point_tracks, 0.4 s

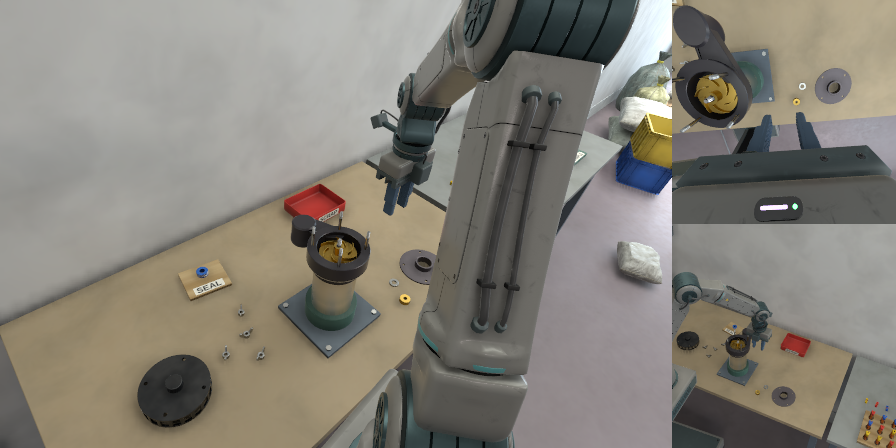R 120 -40 790, -10 75 65, 72 -40 57, 33. Base. Camera 1529, 10 -75 -65
0: (408.4, 151.3, 0.712)
1: (386.5, 208.2, 0.775)
2: (403.1, 198.5, 0.805)
base: (0.000, 0.000, 0.000)

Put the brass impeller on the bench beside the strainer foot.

0: (363.6, 159.2, 0.661)
1: (343.9, 219.5, 0.724)
2: (363.4, 208.8, 0.754)
